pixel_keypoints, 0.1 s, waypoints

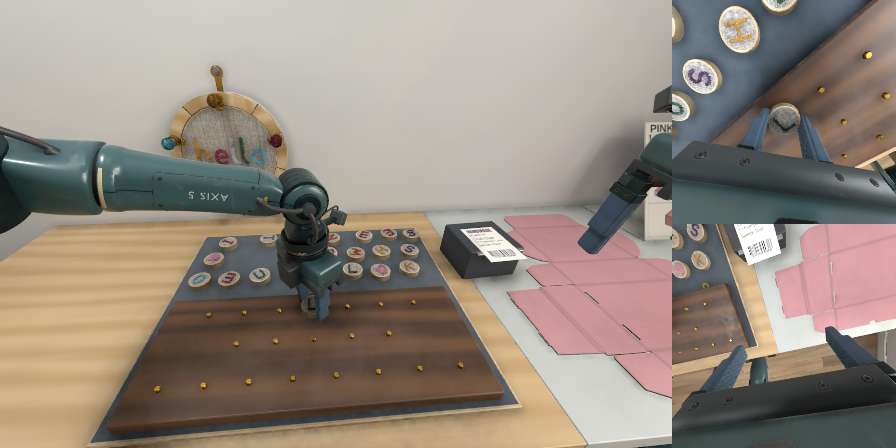R 358 17 318, 0 77 64, 100 -5 5, 110. L -40 138 471, 3 84 55, 67 39 -64, 40. Base. Camera 412, 0 -85 -53

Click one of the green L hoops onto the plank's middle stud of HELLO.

R879372503748524501850517501 L470542511485634517468609502 B499500500
